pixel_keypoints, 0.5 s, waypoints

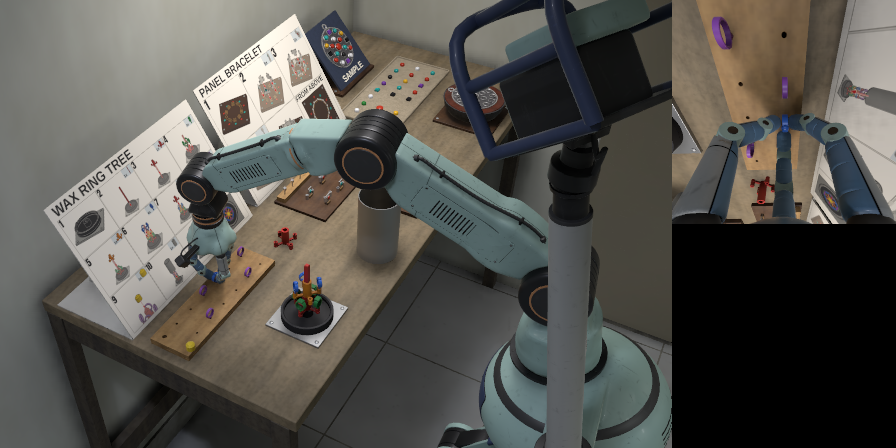R -240 99 1644, 1 72 69, -50 -59 63, 11, tips 0 -13 147, 12 7 147, -11 7 147. Base. Camera 1186, 1 -76 -65

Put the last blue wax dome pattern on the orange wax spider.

R375507502383576504380566499t500508500i494497500m504498499 B500500500
